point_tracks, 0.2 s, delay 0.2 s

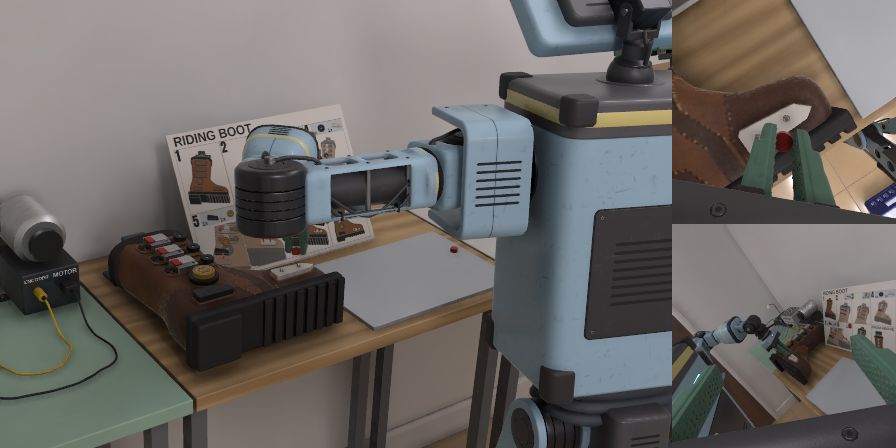R 553 -328 1938, -99 8 -12, -13 -8 99, 110. L -70 38 1829, 1 75 66, 98 11 -14, 15. Base. Camera 978, 5 -91 -42
0: (693.2, 43.0, 1.953)
1: (646.9, 44.0, 1.874)
2: (618.2, 49.9, 2.002)
10: (293.1, 191.8, 1.750)
11: (305.0, 245.7, 1.827)
12: (285.6, 243.4, 1.831)
base: (0.000, 0.000, 0.000)

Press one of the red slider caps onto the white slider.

0: (693.0, 43.0, 1.953)
1: (646.8, 43.9, 1.875)
2: (618.1, 49.9, 2.003)
10: (274.6, 203.1, 1.736)
11: (282.9, 256.7, 1.814)
12: (271.7, 255.3, 1.816)
